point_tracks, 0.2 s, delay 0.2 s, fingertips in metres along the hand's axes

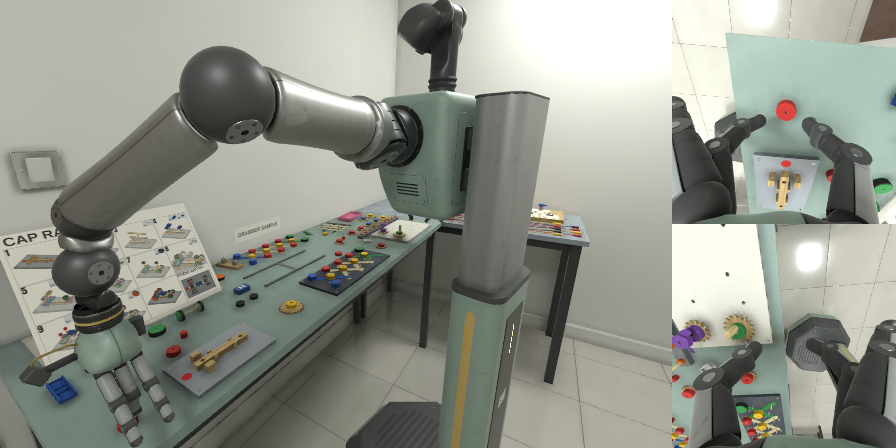R 368 -27 1374, 0 96 27, 83 15 -53, 51, tips 0 -35 145, 23 100 131, 0 33 147, -23 102 129. L -347 290 503, 4 97 25, -83 -11 55, 42, tips 0 30 145, 23 -103 129, 0 -29 146, -23 -101 131. Base. Camera 460, -1 -96 -27
0: (420.0, 190.1, 1.342)
1: (410.4, 215.9, 1.393)
2: (426.0, 218.1, 1.356)
3 thumb: (0.000, -0.035, 0.145)
4 index: (0.023, 0.100, 0.131)
5 middle: (0.000, 0.033, 0.147)
6 ring: (-0.023, 0.102, 0.129)
10: (104.6, 337.1, 0.473)
11: (112.9, 394.1, 0.520)
12: (130.2, 410.1, 0.486)
13 thumb: (0.000, 0.030, 0.145)
14 index: (0.023, -0.103, 0.129)
15 middle: (0.000, -0.029, 0.146)
16 ring: (-0.023, -0.101, 0.131)
base: (0.000, 0.000, 0.000)

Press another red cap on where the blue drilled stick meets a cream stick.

0: (420.0, 190.1, 1.342)
1: (410.4, 215.9, 1.393)
2: (426.1, 218.1, 1.355)
4 index: (0.023, 0.103, 0.129)
5 middle: (0.000, 0.033, 0.146)
6 ring: (-0.023, 0.102, 0.130)
10: (107.0, 345.0, 0.478)
11: (115.0, 400.8, 0.524)
12: (132.3, 417.1, 0.491)
13 thumb: (0.000, 0.031, 0.144)
14 index: (0.023, -0.102, 0.129)
16 ring: (-0.023, -0.103, 0.128)
